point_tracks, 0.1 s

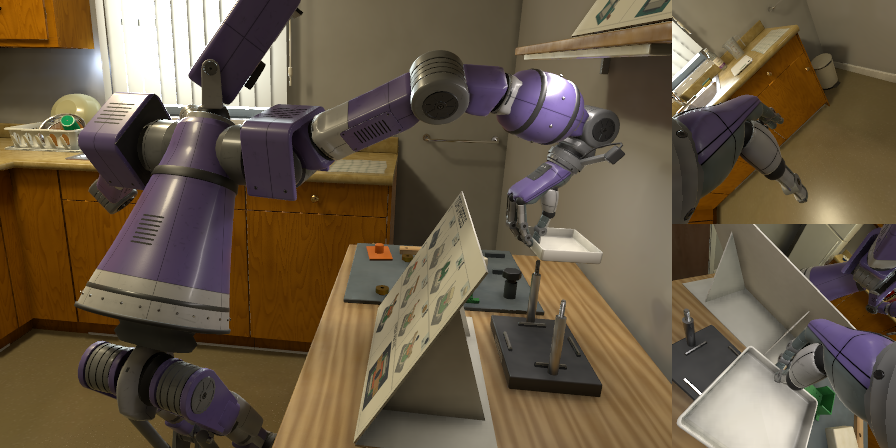R 358 26 976, 6 95 31, -99 9 -7, 0, tips 16 40 124, 22 53 125, 5 51 125, -13 49 122. L -330 -119 1583, -1 96 29, -37 26 -89, 96, tips 15 12 123, 21 -106 124, 4 -106 125, -13 -107 122. Base. Camera 1356, 2 -96 -29
0: (534.2, 173.3, 0.940)
1: (536.0, 236.9, 0.977)
2: (525.4, 237.9, 0.976)
3: (0.016, 0.040, 0.124)
4: (0.022, 0.053, 0.125)
5: (0.005, 0.051, 0.125)
6: (-0.013, 0.049, 0.122)
10: (221.8, 142.6, 1.548)
11: (212.5, 187.1, 1.531)
12: (234.4, 179.3, 1.634)
13: (0.015, 0.012, 0.123)
14: (0.021, -0.106, 0.124)
15: (0.004, -0.106, 0.125)
16: (-0.013, -0.107, 0.122)
base: (0.000, 0.000, 0.000)

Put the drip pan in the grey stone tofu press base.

0: (534.2, 178.3, 0.894)
1: (537.2, 245.1, 0.930)
2: (525.9, 246.1, 0.929)
3: (0.018, 0.073, 0.107)
4: (0.019, 0.034, 0.115)
5: (0.005, 0.042, 0.120)
6: (-0.012, 0.045, 0.120)
10: (221.7, 142.6, 1.548)
11: (212.3, 187.1, 1.531)
12: (234.2, 179.3, 1.634)
